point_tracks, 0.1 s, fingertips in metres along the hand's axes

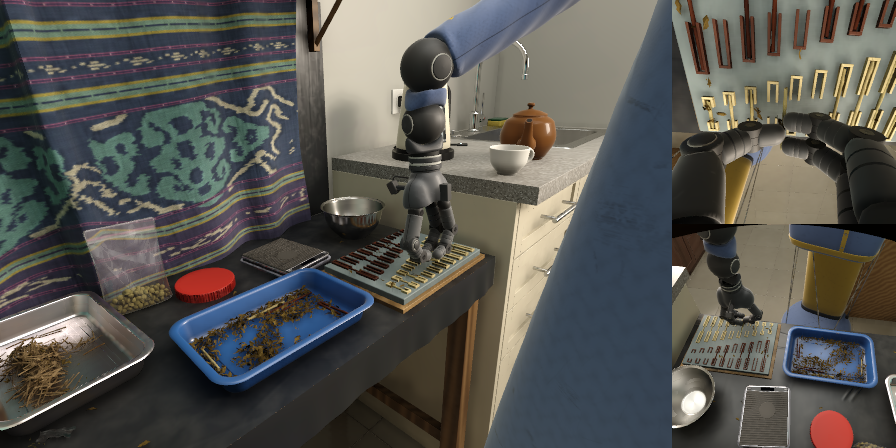R 185 68 772, 10 96 27, 71 -26 65, 0, tips 0 -11 159, 15 8 161, -15 8 160. Base. Camera 385, -4 -94 -34
0: (425.4, 198.6, 0.740)
1: (424.9, 258.7, 0.766)
2: (430.4, 255.6, 0.779)
3 thumb: (0.000, -0.011, 0.159)
4 index: (0.015, 0.008, 0.161)
5 middle: (-0.015, 0.008, 0.160)
base: (0.000, 0.000, 0.000)

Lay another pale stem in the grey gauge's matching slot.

0: (426.9, 202.1, 0.750)
1: (426.3, 261.3, 0.775)
2: (431.8, 258.2, 0.788)
3 thumb: (0.000, -0.008, 0.158)
4 index: (0.015, 0.006, 0.160)
5 middle: (-0.015, 0.006, 0.159)
base: (0.000, 0.000, 0.001)
